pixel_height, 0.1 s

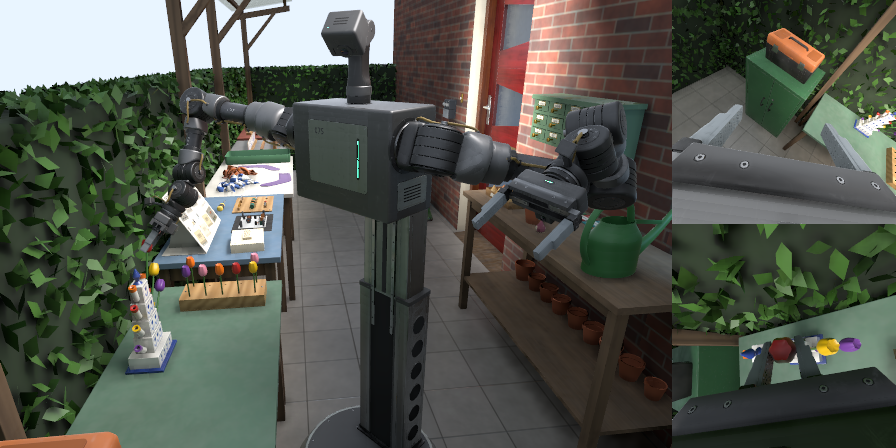R -617 555 1283, -52 72 -47, -18 44 88, 30. L 273 272 656, -74 54 -40, -52 -10 85, 110. Base. Camera 890, -1 35 94, 100 2 0

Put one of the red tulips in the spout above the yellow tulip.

R146253319500500500470 L507234618 B500500500
